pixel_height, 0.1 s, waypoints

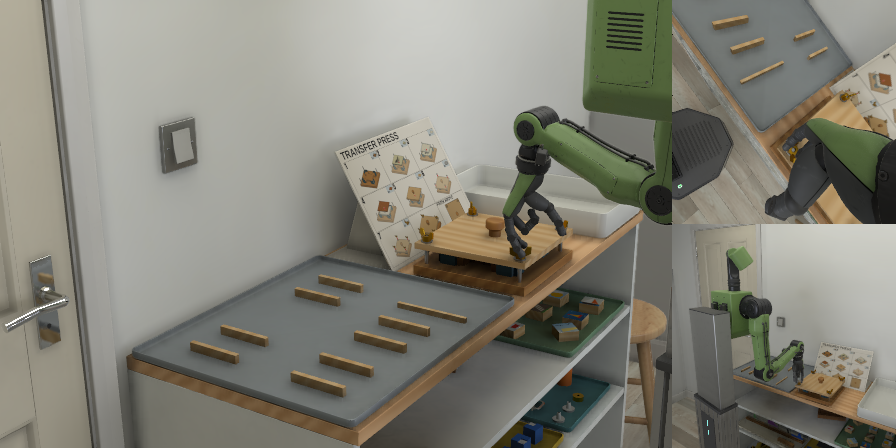R 381 645 1835, 54 84 -10, -79 54 28, 45, tips 15 8 124, 21 96 126, 6 40 64, -13 93 121. Base. Camera 766, -1 31 95, 100 2 0

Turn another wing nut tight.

R536245111497544504501t500500500i500500500m500500500r500500500 B500500500
